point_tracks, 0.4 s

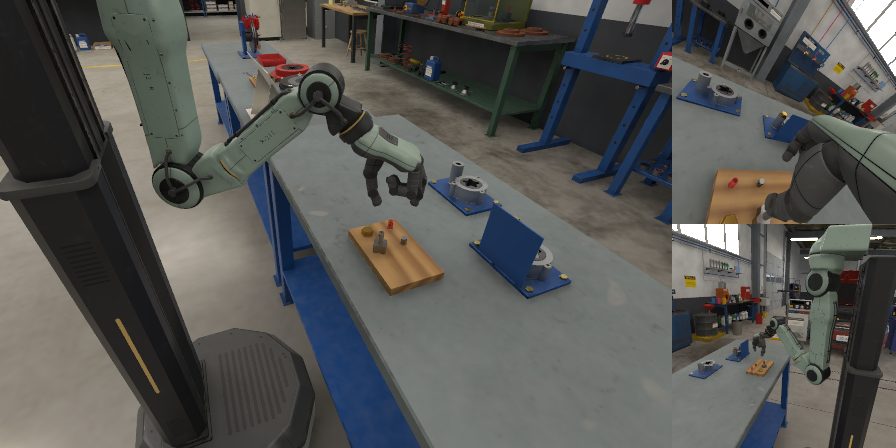R 122 -52 716, 9 80 60, 98 2 -18, 36, tips 19 18 149, 20 94 150, 8 53 89, -14 48 80. Base. Camera 518, 1 -80 -60
0: (395.5, 142.4, 0.644)
1: (381.2, 197.4, 0.720)
2: (408.9, 197.5, 0.711)
3: (0.019, 0.018, 0.149)
4: (0.020, 0.094, 0.150)
5: (0.008, 0.053, 0.089)
6: (-0.014, 0.048, 0.080)
base: (0.000, 0.000, 0.000)

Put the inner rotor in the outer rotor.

0: (383.5, 167.4, 0.638)
1: (364.1, 218.6, 0.715)
2: (391.7, 222.7, 0.705)
3: (0.019, 0.019, 0.149)
4: (0.020, 0.093, 0.150)
5: (0.008, 0.052, 0.089)
